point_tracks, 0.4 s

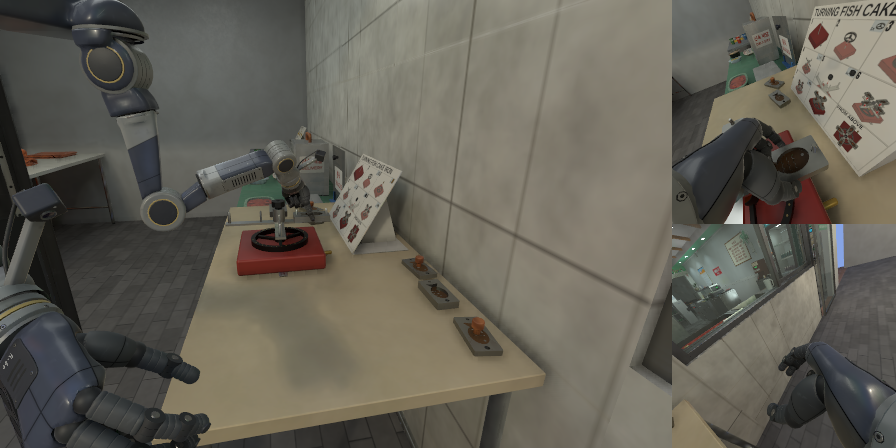R -132 155 296, 74 44 50, 40 31 -86, 51, tips 15 14 124, 24 79 125, 6 80 125, -10 41 66, -21 39 60. L -80 -33 1044, 34 87 37, 19 32 -93, 35, tips 16 -12 124, 15 -80 125, 7 -45 62, -10 -43 56, -22 -42 51. Base. Camera 443, 0 -95 -33
0: (19.1, 369.2, 0.236)
1: (184.4, 371.7, 0.326)
2: (185.6, 433.3, 0.265)
3: (0.015, 0.014, 0.124)
4: (0.024, 0.079, 0.125)
5: (0.006, 0.080, 0.125)
6: (-0.010, 0.041, 0.066)
7: (-0.021, 0.039, 0.060)
10: (294.5, 176.9, 1.000)
11: (310.3, 215.0, 1.018)
12: (308.3, 209.8, 1.069)
13: (0.016, -0.012, 0.124)
14: (0.015, -0.080, 0.125)
15: (0.007, -0.045, 0.062)
16: (-0.010, -0.043, 0.056)
17: (-0.022, -0.042, 0.051)
base: (0.000, 0.000, 0.000)

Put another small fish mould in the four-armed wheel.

0: (18.2, 369.2, 0.235)
1: (183.9, 371.8, 0.326)
2: (185.0, 433.3, 0.265)
3: (0.015, 0.013, 0.125)
5: (0.006, 0.079, 0.125)
10: (293.8, 176.6, 0.999)
11: (310.3, 215.1, 1.013)
12: (307.8, 208.9, 1.074)
13: (0.016, -0.004, 0.124)
14: (0.016, -0.090, 0.125)
15: (0.007, -0.044, 0.067)
16: (-0.010, -0.041, 0.060)
17: (-0.021, -0.040, 0.054)
base: (0.000, 0.000, -0.001)
